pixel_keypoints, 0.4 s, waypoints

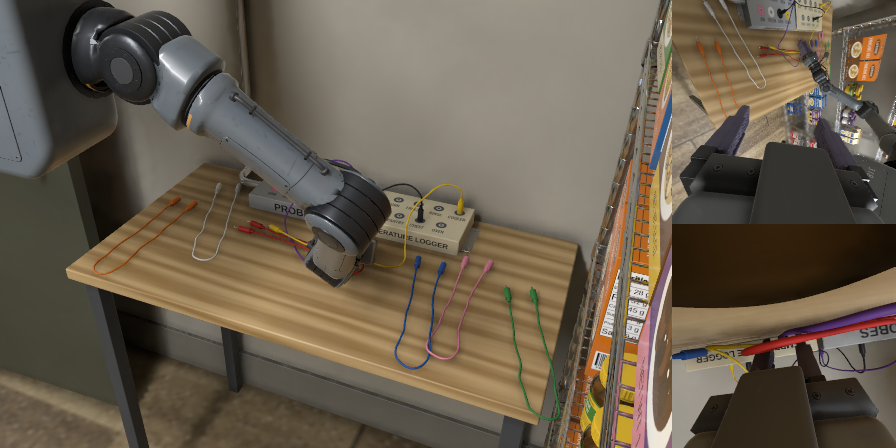R 62 48 1442, 29 -3 96, -94 -17 28, 33. L -490 -303 1341, 69 71 15, 47 -28 -84, 94. Base. Camera 844, 0 -84 -54

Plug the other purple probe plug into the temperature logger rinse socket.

R512538501536535502517529500 L220215500 B500500500
